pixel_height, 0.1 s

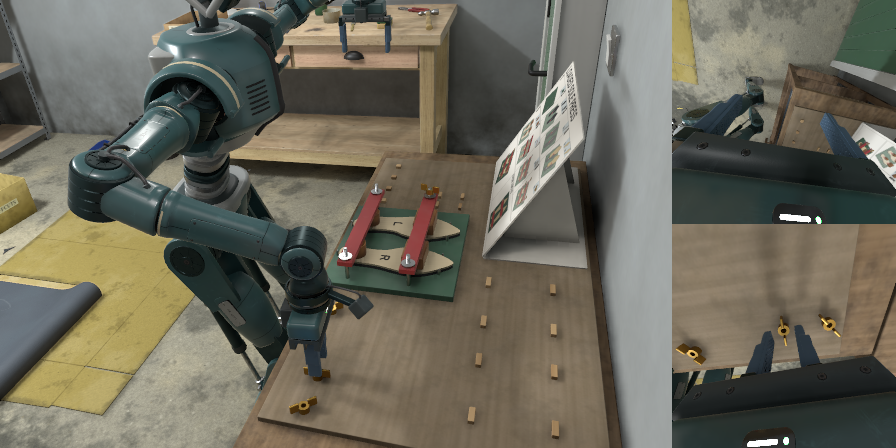R -84 676 679, 0 100 0, -19 0 -98, 30. L 47 443 1615, 0 100 1, 96 1 -27, 110. Base. Camera 730, -4 53 85, 100 8 0

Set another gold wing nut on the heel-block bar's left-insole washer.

R316361046500502500500 B500500500
